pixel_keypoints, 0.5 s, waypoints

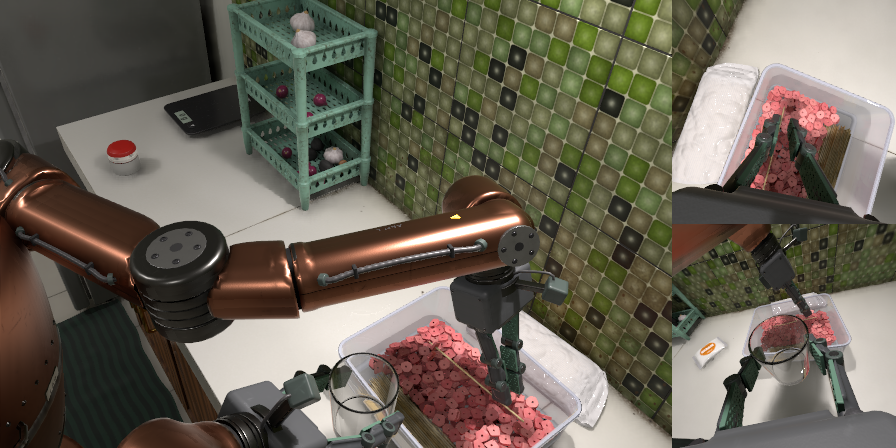R 29 206 677, 62 1 78, 69 48 -55, 74. L 236 221 803, 24 89 40, -75 43 -50, 16. Camera 762, 0 -76 -65

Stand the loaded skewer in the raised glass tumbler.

R454804499500730494548796505 L658657519662772518677749517
